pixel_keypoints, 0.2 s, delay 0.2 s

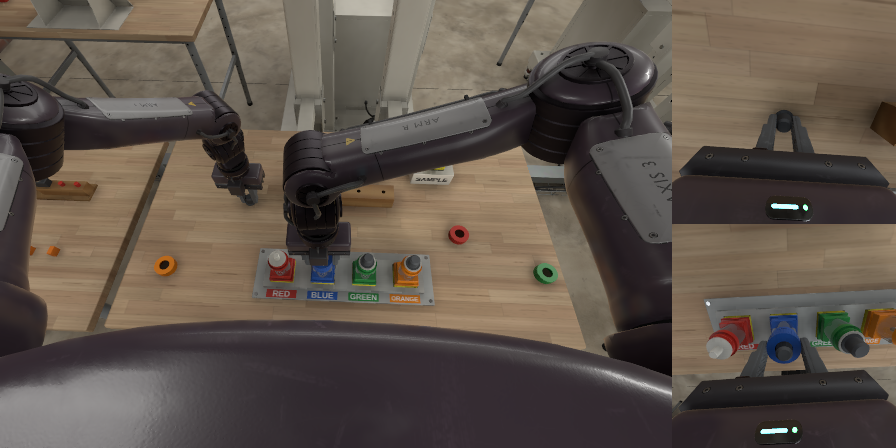R -30 72 620, 0 47 88, 100 0 0, 46. L -233 -70 804, 0 47 88, 100 4 -2, 21. Base. Head 2 62. Camera 695, 0 -47 -88

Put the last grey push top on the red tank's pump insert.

R482513505477538518493563489 L400418501416460501410460500 B500500500
